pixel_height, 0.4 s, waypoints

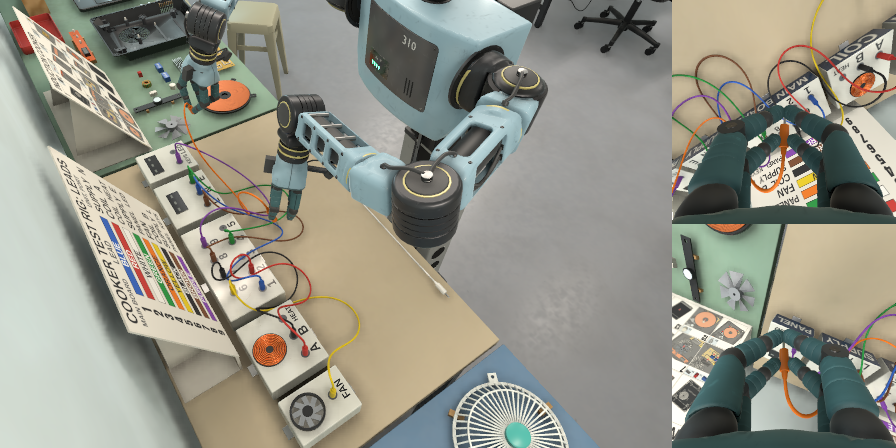R -317 726 916, -29 96 1, 78 24 -58, 0, tips 18 -7 131, 19 6 131, -19 12 132, -19 -11 132. L -83 725 575, -19 95 -24, 6 -23 -97, 0, tips 19 6 131, 19 -7 131, -19 -11 132, -19 11 132. Base. Camera 912, 3 80 60, 100 -4 0

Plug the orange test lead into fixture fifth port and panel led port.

R174123130452531510500t500504498i500493497m500490497r500509497 L231200135516474548501t500497499i500505498m500509497r500490496 B500500500
